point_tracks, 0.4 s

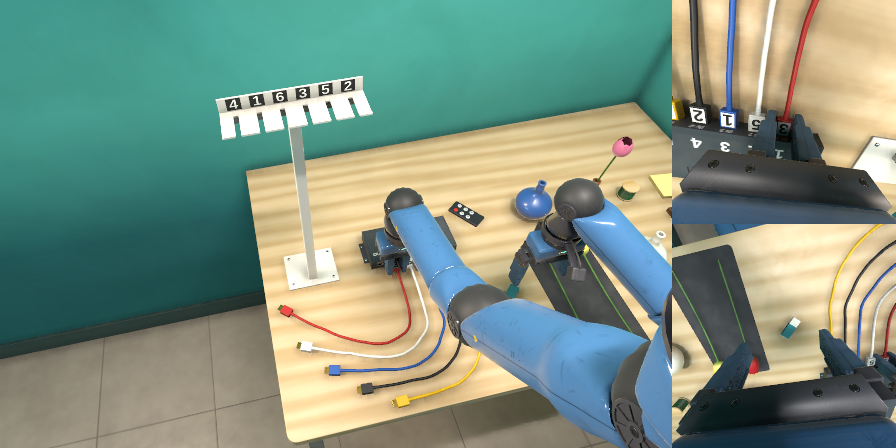R 412 98 997, 3 62 79, -98 19 -11, 94. L 142 101 1162, 2 61 79, -98 19 -12, 24. Base. Camera 1739, -3 -61 -79
0: (557.2, 236.3, 0.902)
1: (563.6, 265.7, 1.003)
2: (511.6, 277.0, 0.990)
10: (398.7, 235.4, 1.067)
11: (385.8, 267.3, 1.160)
12: (403.7, 263.6, 1.165)
base: (0.000, 0.000, 0.000)

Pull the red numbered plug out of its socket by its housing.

0: (557.2, 236.3, 0.902)
1: (563.6, 265.8, 1.003)
2: (511.5, 277.1, 0.990)
10: (398.4, 235.3, 1.067)
11: (390.7, 266.1, 1.161)
12: (398.8, 264.4, 1.163)
